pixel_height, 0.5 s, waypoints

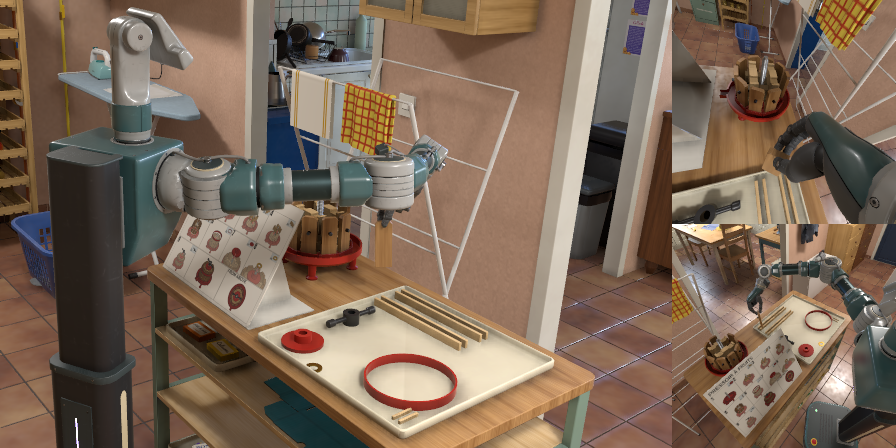R 155 686 1904, -29 95 -13, -10 10 99, 6, tips 15 36 124, 23 57 125, 5 57 125, -10 42 56, -22 42 51. Base. Camera 903, 2 35 94, 100 -5 0

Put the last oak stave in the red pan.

R377207218502587498494t502518493i499493497m501490496r500499501l500500500 B500500500
